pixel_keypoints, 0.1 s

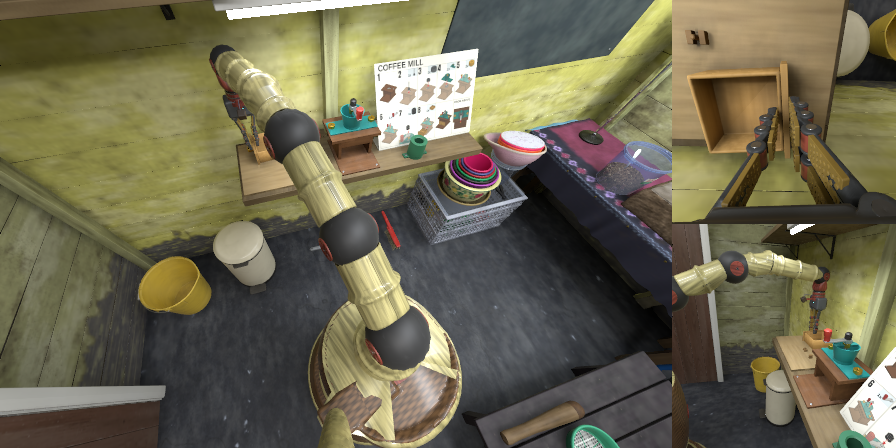R -314 -311 943, -1 53 85, -93 30 -20, 12. Base. Camera 1484, 0 -54 -84

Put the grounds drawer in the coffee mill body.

R407331495419373494413375497 B500500500
